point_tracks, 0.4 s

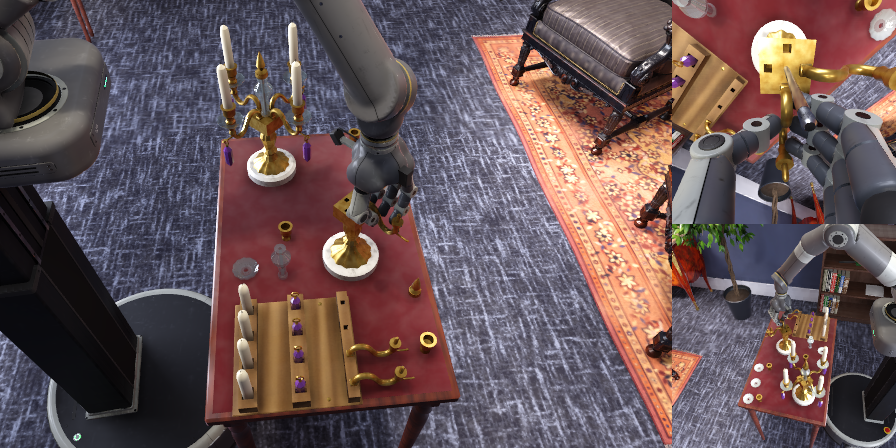R 77 -22 935, 5 61 79, 70 -58 41, 6, tips 0 -14 174, 30 14 177, 0 15 177, -30 13 177. Base. Camera 917, 2 -63 -78
0: (377.6, 166.0, 0.841)
1: (371.8, 215.4, 0.930)
2: (381.2, 207.3, 0.941)
3: (0.000, -0.014, 0.174)
4: (0.030, 0.014, 0.177)
5: (0.000, 0.015, 0.177)
6: (-0.030, 0.013, 0.177)
base: (0.000, 0.000, 0.000)

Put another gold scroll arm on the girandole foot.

0: (377.3, 168.2, 0.845)
1: (372.8, 216.2, 0.935)
2: (379.9, 210.0, 0.944)
3: (0.000, -0.003, 0.169)
4: (0.030, 0.008, 0.175)
5: (0.000, 0.004, 0.174)
6: (-0.030, 0.008, 0.175)
